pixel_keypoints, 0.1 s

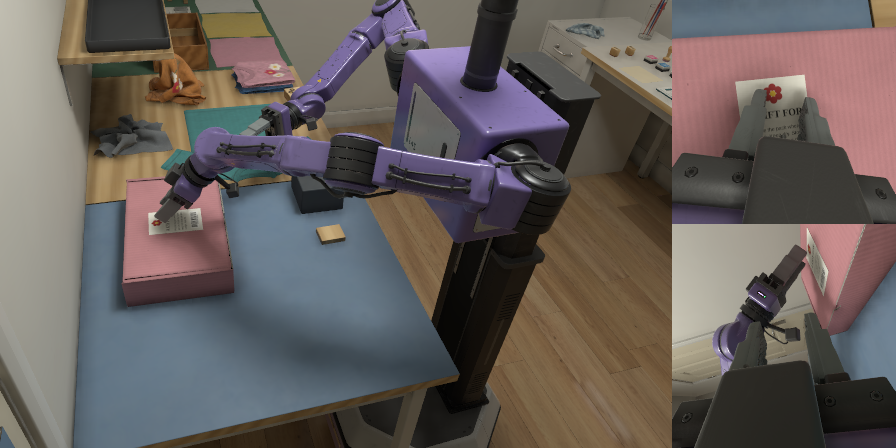R -206 -189 1328, -65 56 -52, 6 72 70, 39. L -372 -33 1229, -66 55 51, 3 -66 75, 34. Base. Camera 896, 7 -76 -64

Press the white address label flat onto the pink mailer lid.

R447341503411361502416392502 L361431506334469504328492504 B500500500
